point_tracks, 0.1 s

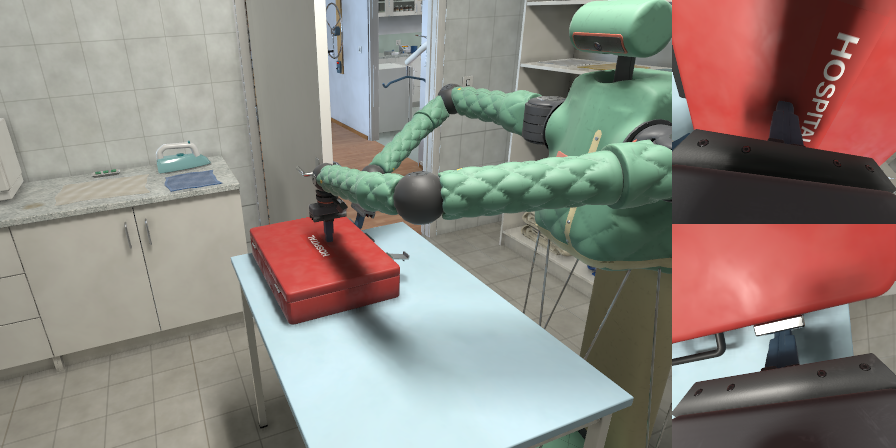R 75 26 1780, -26 92 29, -36 -37 86, 0. L -22 45 1591, 4 91 41, -93 18 -31, 0. Base. Camera 808, -4 -91 -41
0: (364.6, 199.3, 1.746)
1: (356.7, 231.1, 1.772)
2: (354.5, 229.0, 1.789)
10: (326.4, 202.5, 1.542)
11: (325.3, 237.2, 1.588)
12: (331.0, 236.0, 1.594)
base: (0.000, 0.000, 0.000)

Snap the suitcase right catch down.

0: (363.7, 199.5, 1.745)
1: (355.3, 231.2, 1.770)
2: (353.2, 229.1, 1.787)
10: (327.0, 206.6, 1.548)
11: (325.9, 240.9, 1.594)
12: (331.7, 239.7, 1.600)
